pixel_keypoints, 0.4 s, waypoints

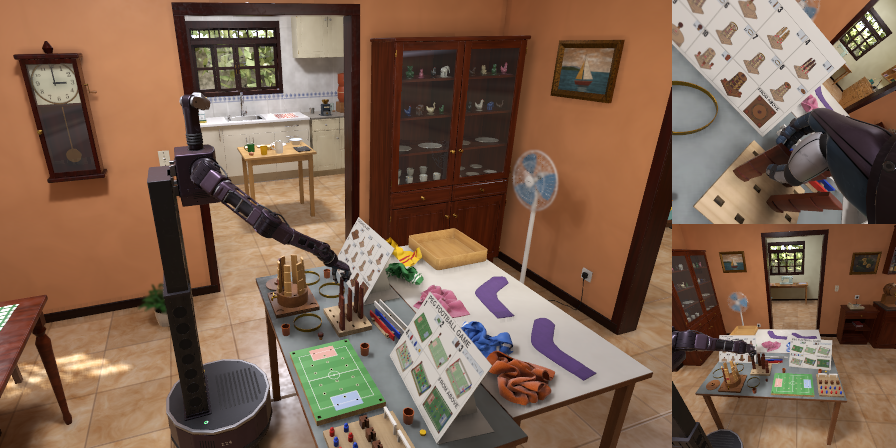R 21 245 1941, 2 93 38, 89 -18 41, 27, tips 13 19 105, 20 59 105, 5 59 105, -9 34 56, -18 33 50. Base. Camera 1127, -2 -93 -38

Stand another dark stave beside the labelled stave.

R503545500500584502508581499t500508500i499495499m498494499r500500500l500500501 B500500500
